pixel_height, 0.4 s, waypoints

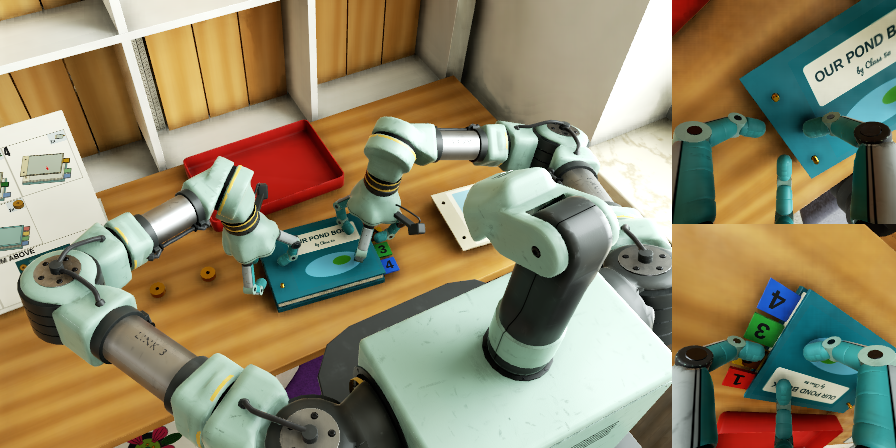R 49 945 724, -18 98 -6, -93 -19 -32, 47, tips 0 -31 133, 27 16 132, -27 15 133. L -121 948 666, 18 98 6, 93 -19 31, 46, tips 0 31 133, 27 -15 133, -27 -15 133. Base. Camera 977, 0 78 63, 100 0 0

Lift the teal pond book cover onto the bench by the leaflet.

R355243036500500500501t500500500i500500500m500501500 L272266032500500500499t500500500i500500500m500500500 B500500500
